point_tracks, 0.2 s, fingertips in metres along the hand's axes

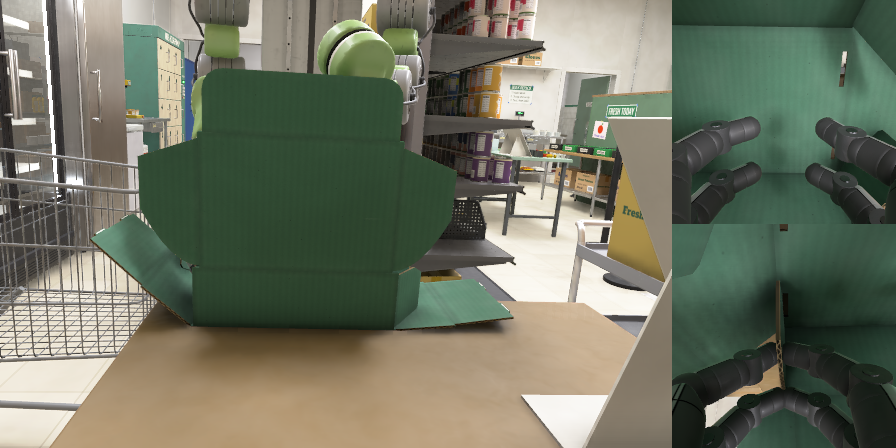R -167 44 608, 0 88 -47, 100 4 8, 0, tips 18 -8 144, 18 4 143, -18 5 143, -18 -5 143. L 10 47 650, -6 98 21, 100 4 7, 37, tips 19 29 145, 18 -24 144, -18 -24 144, -18 24 144. Base. Camera 253, 5 -98 -21
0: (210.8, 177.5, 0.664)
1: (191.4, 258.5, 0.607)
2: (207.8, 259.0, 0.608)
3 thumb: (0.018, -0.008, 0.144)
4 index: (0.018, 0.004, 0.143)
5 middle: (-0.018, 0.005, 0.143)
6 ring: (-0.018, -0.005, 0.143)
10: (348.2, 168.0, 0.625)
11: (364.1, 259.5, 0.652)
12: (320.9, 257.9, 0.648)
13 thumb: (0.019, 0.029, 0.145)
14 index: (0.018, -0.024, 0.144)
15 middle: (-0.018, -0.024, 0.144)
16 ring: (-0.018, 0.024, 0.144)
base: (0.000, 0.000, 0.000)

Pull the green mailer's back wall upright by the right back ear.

0: (210.4, 182.0, 0.665)
1: (191.0, 263.6, 0.608)
2: (207.4, 264.1, 0.610)
3 thumb: (0.019, 0.009, 0.134)
4 index: (0.018, -0.018, 0.129)
5 middle: (-0.018, -0.019, 0.129)
6 ring: (-0.018, 0.018, 0.129)
10: (359.5, 133.4, 0.627)
11: (378.3, 226.0, 0.655)
12: (328.8, 224.0, 0.650)
13 thumb: (0.019, 0.033, 0.147)
14 index: (0.018, -0.032, 0.147)
15 middle: (-0.018, -0.032, 0.147)
16 ring: (-0.018, 0.032, 0.147)
